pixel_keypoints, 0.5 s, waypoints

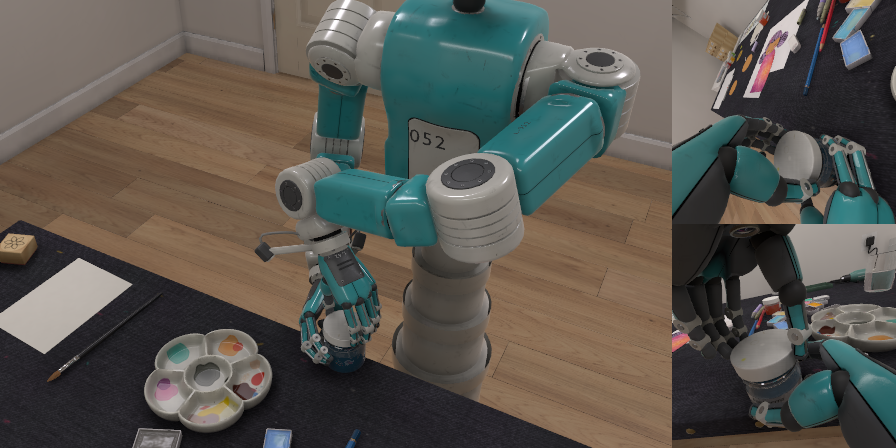R 9 145 861, 56 77 -31, -78 36 -51, 43, tips 10 5 82, 16 58 83, 4 58 82, -7 28 37, -14 27 34. L 8 116 835, 1 79 61, -55 -50 67, 45, tips 10 -4 83, 13 -59 83, 2 -59 83, -8 -54 80, -19 -56 72. Camera 661, -1 -79 -61

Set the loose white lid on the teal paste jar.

R453562500522667496491695505t502527494i500486499m500487498r500500500l501499500 L506541511496639505518679516t501476496i499513499m501509499r501504500l500501500
